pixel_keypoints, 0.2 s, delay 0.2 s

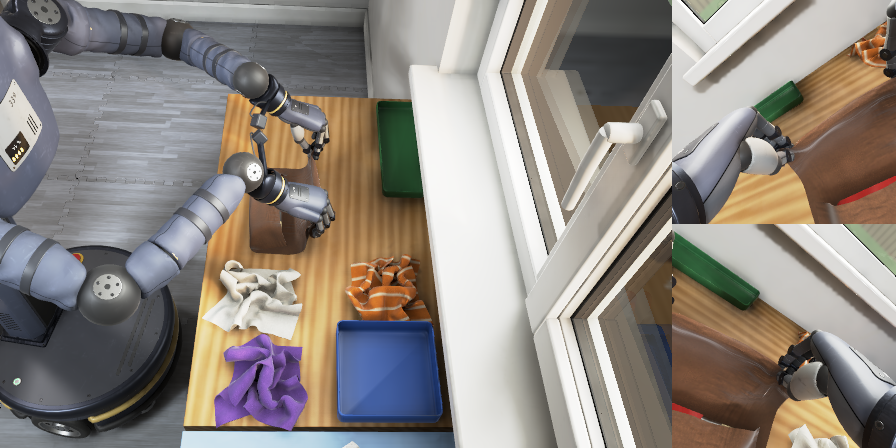R -46 -10 1259, 8 52 85, 100 -5 -6, 0, tips 15 47 121, 22 58 126, 4 56 124, -12 51 122, -27 53 109. L -51 -160 1369, 9 65 75, -100 6 7, 0, tips 16 -42 124, 22 -52 126, 3 -47 125, -12 -47 122, -27 -49 109. Base. Camera 1846, 5 -59 -80

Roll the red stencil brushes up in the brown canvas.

R447433485455483486465482485t505527484i498477490m501491496r500500500l500500500 L450317488456383488465382488t505461477i497524488m501510494r500499500l500500500
